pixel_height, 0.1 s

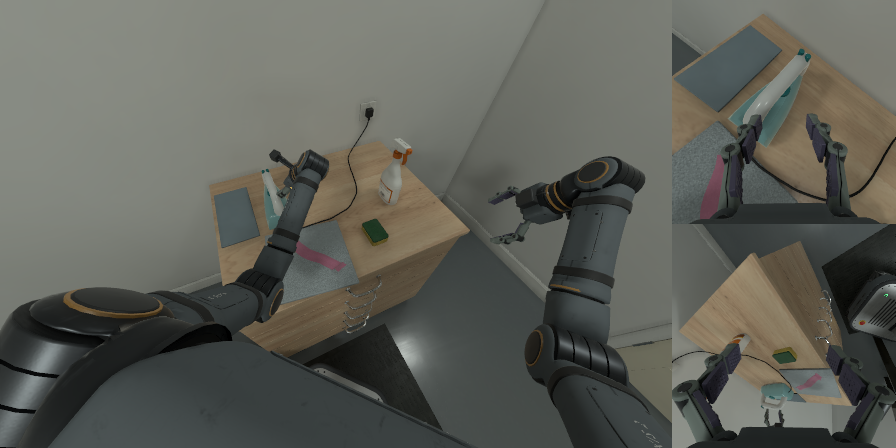R 424 475 382, -27 91 32, -21 27 -94, 106. L -168 518 570, -48 73 49, 48 -24 84, 60. Camera 693, 0 79 62, 100 0 0

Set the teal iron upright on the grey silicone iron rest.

R491220218 L281180177476535533500
